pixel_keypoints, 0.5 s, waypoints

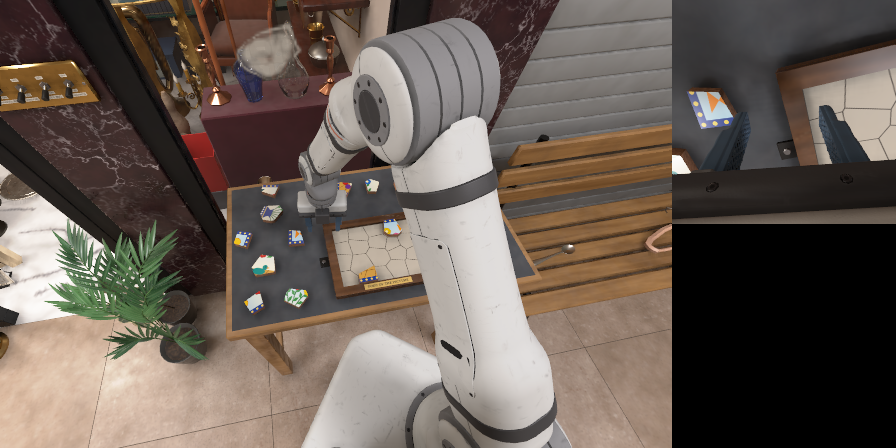R -31 6 805, 0 55 84, 100 -3 2, 61. Base. Head 26 57. Camera 739, 0 -55 -84

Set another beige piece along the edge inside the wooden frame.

R436399607430442600457447589 B500500500 E499500
